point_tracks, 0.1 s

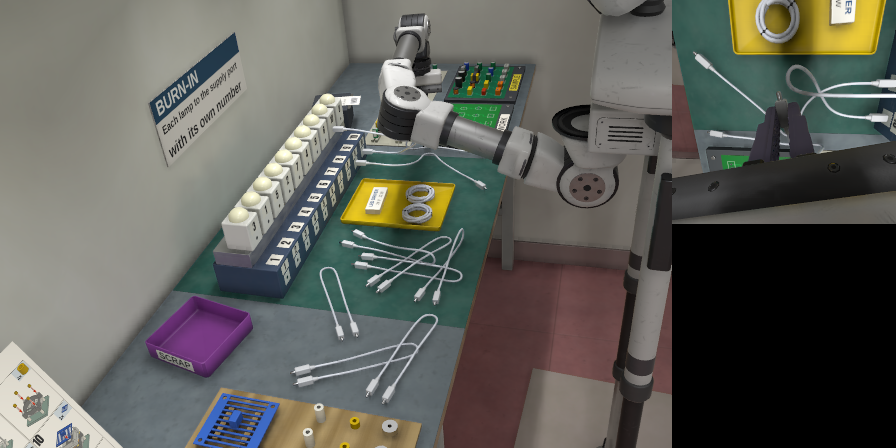R 208 -252 1726, 12 91 40, -99 6 16, 11. Base. Camera 926, -13 -82 -56
0: (416.4, 71.8, 1.678)
1: (426.1, 119.9, 1.724)
2: (413.5, 120.9, 1.729)
base: (0.000, 0.000, 0.000)

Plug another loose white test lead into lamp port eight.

0: (406.9, 67.9, 1.683)
1: (411.9, 116.7, 1.728)
2: (404.1, 116.3, 1.736)
